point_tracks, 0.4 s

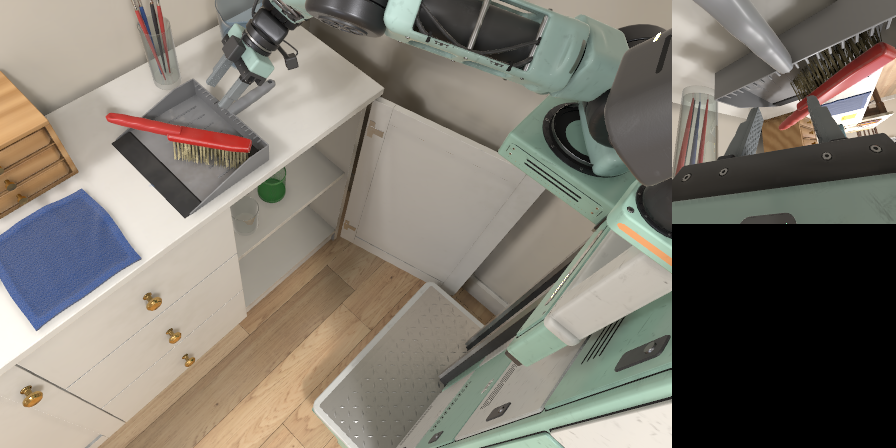R -234 -266 964, -67 61 43, 47 79 -39, 56. Camera 1621, 11 -50 -86
0: (254.1, 44.3, 0.912)
1: (211.5, 77.6, 0.979)
2: (225.6, 103.4, 0.949)

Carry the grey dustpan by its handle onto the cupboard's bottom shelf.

0: (278.0, 34.5, 0.961)
1: (233.6, 74.0, 1.006)
2: (257.0, 95.1, 0.983)
